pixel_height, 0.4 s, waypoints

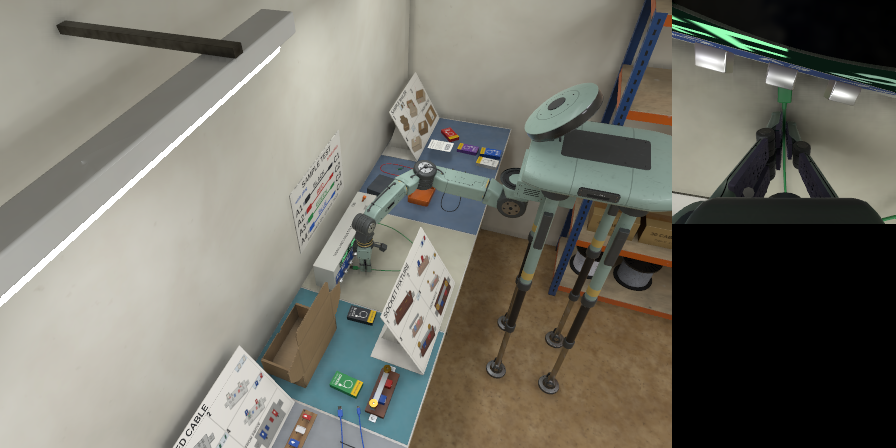R 5 1501 1266, 0 100 0, 18 0 98, 4. Base. Camera 1517, -6 70 71, 100 8 0

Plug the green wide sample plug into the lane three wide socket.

R368266017500500500496 B500500500
